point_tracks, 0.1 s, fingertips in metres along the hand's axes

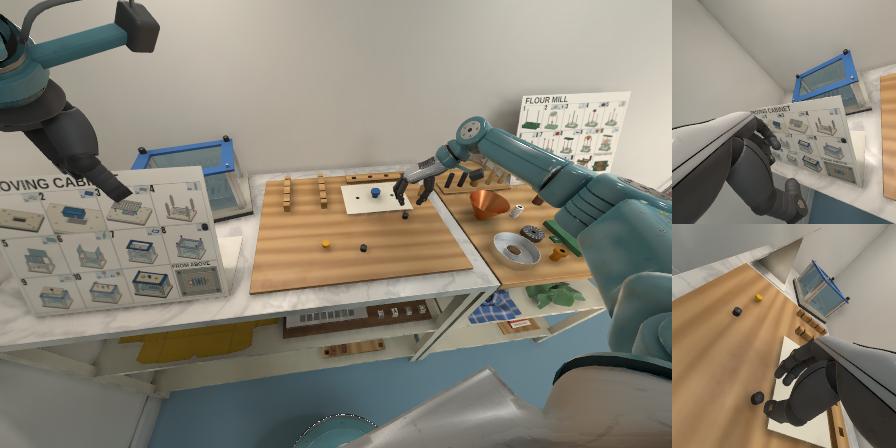R 220 -70 661, 0 69 72, -99 -11 11, 32, tips 15 23 124, 24 70 126, 6 70 125. L -269 -42 267, 1 70 72, 84 39 -38, 30, tips 16 -16 107, 16 -78 107, 6 -44 74. Base. Head -22 46. Camera 506, 0 -70 -72
0: (420.8, 163.5, 0.575)
1: (418.8, 200.3, 0.658)
2: (400.7, 198.6, 0.664)
3 thumb: (0.015, 0.023, 0.124)
4 index: (0.024, 0.070, 0.126)
5 middle: (0.006, 0.070, 0.125)
10: (0.4, 67.7, 0.181)
11: (118.7, 195.2, 0.257)
12: (99.7, 181.5, 0.276)
13 thumb: (0.016, -0.016, 0.107)
14 index: (0.016, -0.078, 0.107)
15 middle: (0.006, -0.044, 0.074)
base: (0.000, 0.000, 0.000)
head: (-0.381, 0.798)

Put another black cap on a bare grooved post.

0: (419.8, 165.6, 0.578)
1: (418.0, 202.1, 0.661)
2: (400.0, 200.6, 0.666)
3 thumb: (0.016, 0.023, 0.125)
15 middle: (0.006, -0.044, 0.073)
